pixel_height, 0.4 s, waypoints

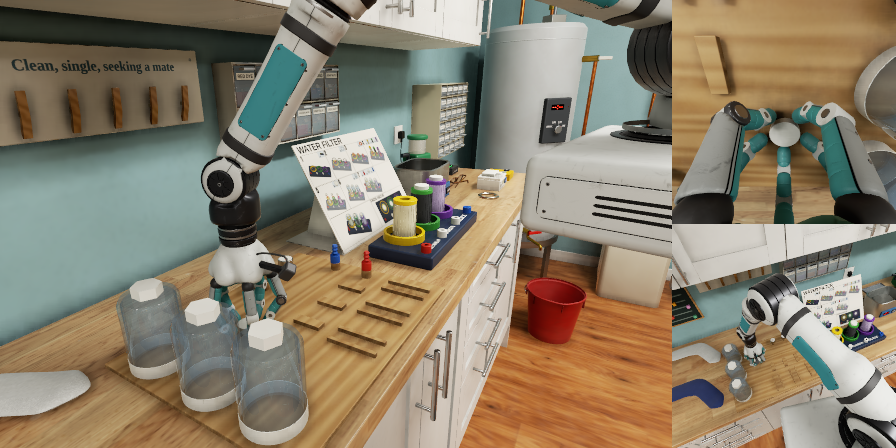R -161 386 607, 0 100 0, -100 0 -6, 43, tips 0 -29 147, 28 -9 147, 17 24 147, -18 24 147, -29 -9 147. Base. Camera 416, -1 33 94, 100 3 0

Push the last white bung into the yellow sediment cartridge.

R247320030500500500477t500505500i495501500m497497500r503497500l509503500
